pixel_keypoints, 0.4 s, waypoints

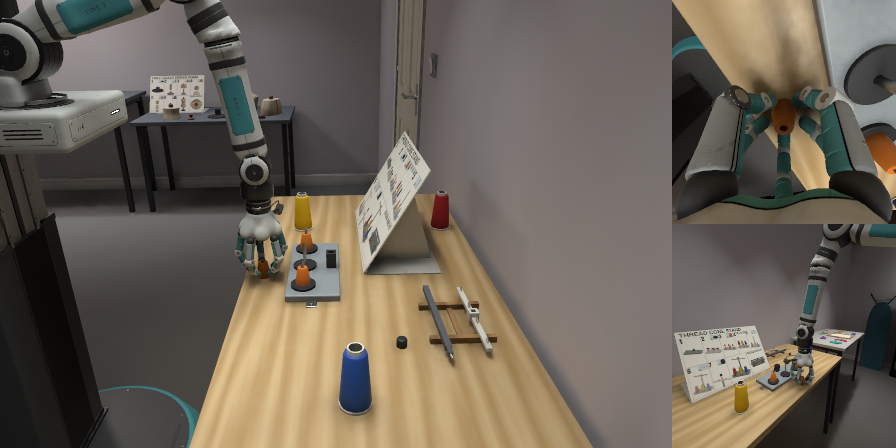R -179 105 1215, 1 92 39, 24 37 -90, 40, tips 0 -27 147, 26 -9 147, 16 22 146, -17 23 147, -27 -8 147. Base. Camera 589, -2 -92 -39

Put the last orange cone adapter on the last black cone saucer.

R423498502426558499428573504t500504500i496502500m498497500r502497500l505502500 B500500500
